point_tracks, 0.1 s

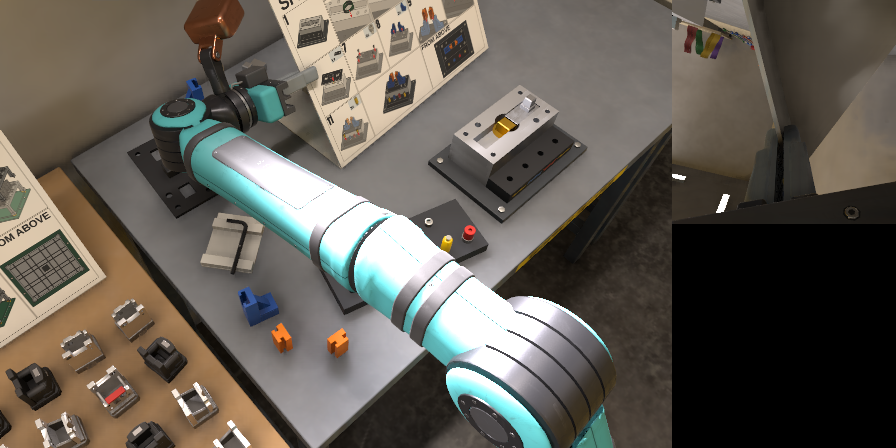R -44 -233 947, 74 -49 46, -63 -24 74, 3. Camera 823, 0 -54 -84
0: (244.7, 104.6, 0.891)
1: (310.9, 74.2, 0.938)
2: (302.4, 73.4, 0.955)

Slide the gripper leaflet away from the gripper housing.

0: (264.1, 91.5, 0.907)
1: (327.9, 62.3, 0.955)
2: (320.1, 61.7, 0.970)
